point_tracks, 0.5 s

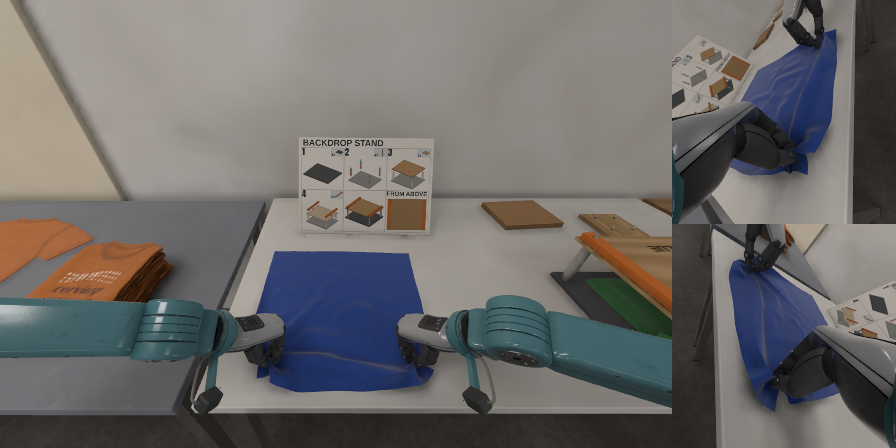R 142 256 486, 0 82 58, -70 -41 58, 0, tips 14 37 124, 18 50 125, 5 41 122. L -124 255 486, 0 81 58, -71 41 -57, 0, tips 15 -38 125, 21 -51 126, 4 -48 126. Base. Head 0 36. Camera 508, 0 -81 -58
0: (422.0, 319.7, 0.417)
1: (414.2, 361.1, 0.480)
2: (405.0, 353.6, 0.492)
3: (0.014, 0.037, 0.124)
4: (0.018, 0.050, 0.125)
5: (0.005, 0.041, 0.122)
10: (258.6, 319.6, 0.416)
11: (265.2, 360.6, 0.480)
12: (274.2, 353.2, 0.492)
13: (0.015, -0.038, 0.125)
14: (0.021, -0.051, 0.126)
15: (0.004, -0.048, 0.126)
base: (0.000, 0.000, 0.000)
head: (-0.001, 0.620)

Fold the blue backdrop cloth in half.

0: (422.1, 319.5, 0.417)
1: (426.5, 371.0, 0.466)
2: (394.0, 344.3, 0.507)
3: (0.015, 0.010, 0.124)
4: (0.021, 0.081, 0.125)
5: (0.004, 0.078, 0.126)
10: (258.7, 319.3, 0.416)
11: (253.2, 370.4, 0.466)
12: (285.2, 343.8, 0.507)
13: (0.015, -0.011, 0.124)
14: (0.021, -0.079, 0.126)
15: (0.004, -0.080, 0.127)
